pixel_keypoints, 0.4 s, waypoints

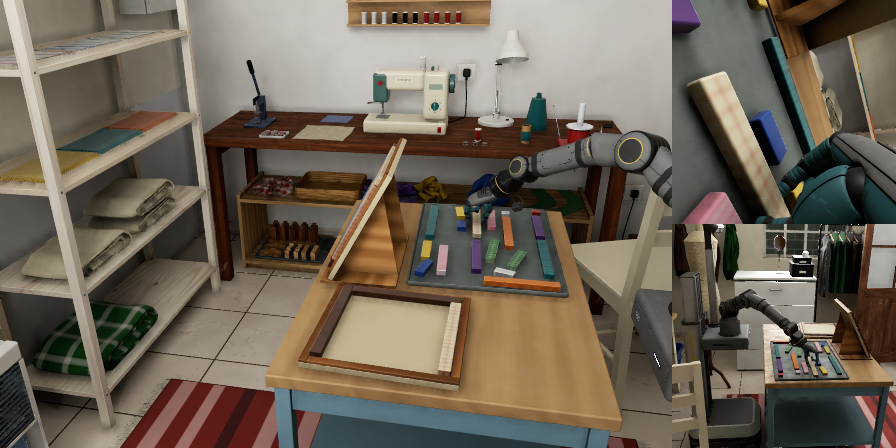R 397 -16 1698, 9 67 74, -98 -8 19, 10, tips 13 23 104, 13 53 105, 5 37 59. Base. Camera 702, -3 -91 -40

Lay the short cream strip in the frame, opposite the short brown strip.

R646430467643478470635478468t501514496i502488497m500500496 B500500500
